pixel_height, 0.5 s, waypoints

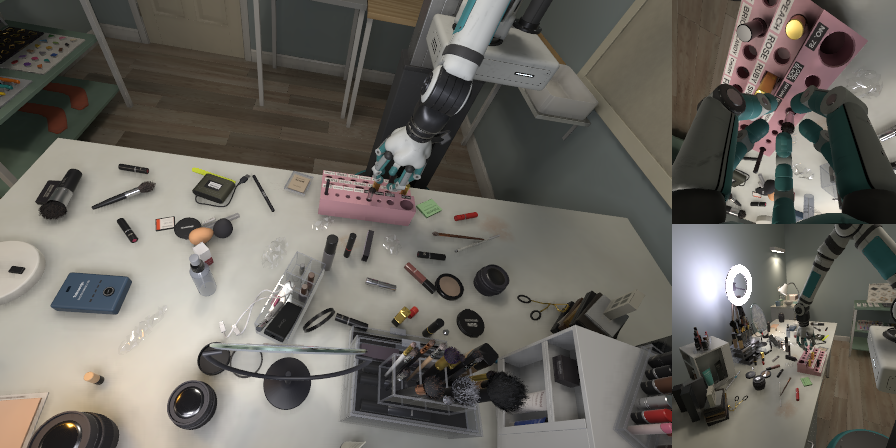R 209 523 546, -12 99 10, -49 3 -87, 32, tips 0 -24 146, 23 -7 146, 14 20 146, -14 20 146, -23 -7 146. Base. Camera 661, 12 80 59, 99 -14 0

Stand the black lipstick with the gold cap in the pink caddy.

R400248128501479481501t500500500i501500500m500501500r500501500l499500500 B500500500
